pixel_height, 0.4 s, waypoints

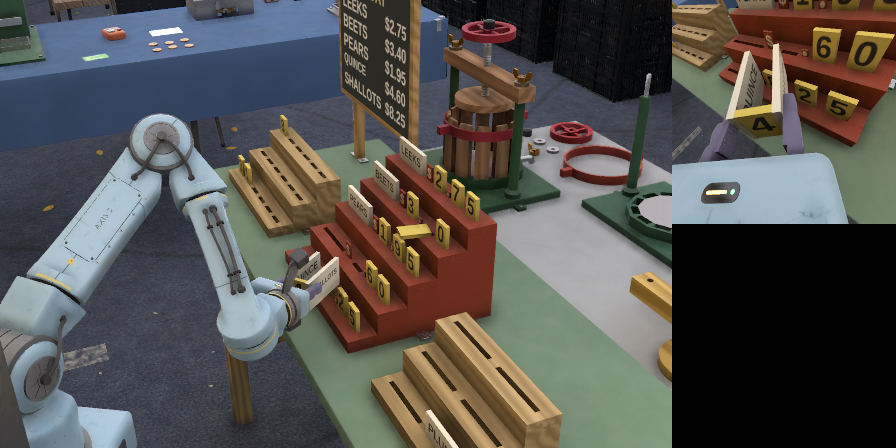R -62 796 1217, 50 19 85, 86 -1 -51, 48. Base. Camera 893, -1 48 88, 100 3 0

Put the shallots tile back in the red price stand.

R308289105500500500460 B500500500
